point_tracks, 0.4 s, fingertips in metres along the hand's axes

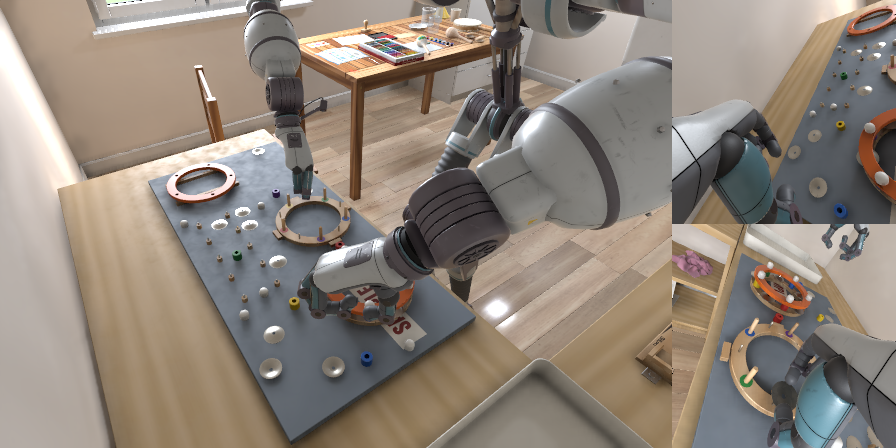R -86 -85 1055, 1 77 63, 17 62 -76, 16, tips 24 33 133, 26 83 135, 8 54 84. L 18 138 597, 1 76 65, 99 10 -13, 25, tips 24 -27 134, 25 -90 135, 8 -55 93. Base. Camera 1428, -1 -76 -64
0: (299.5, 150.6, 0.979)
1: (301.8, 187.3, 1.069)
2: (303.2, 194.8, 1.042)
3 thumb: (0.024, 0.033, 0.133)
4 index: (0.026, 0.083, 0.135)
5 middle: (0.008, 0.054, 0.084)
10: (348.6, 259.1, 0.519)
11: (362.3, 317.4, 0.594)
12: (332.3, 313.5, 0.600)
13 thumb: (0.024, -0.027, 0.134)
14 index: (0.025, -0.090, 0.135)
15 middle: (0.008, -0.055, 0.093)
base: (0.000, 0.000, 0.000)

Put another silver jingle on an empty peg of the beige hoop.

0: (299.5, 150.5, 0.980)
1: (302.1, 188.8, 1.063)
2: (302.9, 193.3, 1.047)
3 thumb: (0.024, 0.036, 0.132)
4 index: (0.026, 0.080, 0.134)
10: (332.7, 303.7, 0.572)
11: (345.5, 354.3, 0.644)
12: (318.9, 346.5, 0.654)
13 thumb: (0.024, -0.027, 0.133)
14 index: (0.024, -0.089, 0.136)
15 middle: (0.009, -0.055, 0.093)
